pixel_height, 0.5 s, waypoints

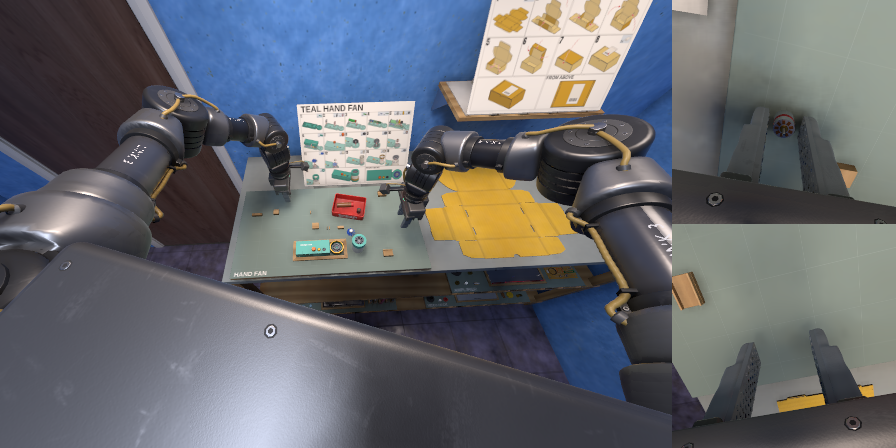R 221 625 399, 0 100 0, -6 0 100, 41. L -186 686 541, 1 100 0, 6 0 -100, 25. Base. Head 15 59. Camera 722, 0 86 52, 100 0 0

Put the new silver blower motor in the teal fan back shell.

R402217096500500499500 L287194038500500500486 B500500500 E498500
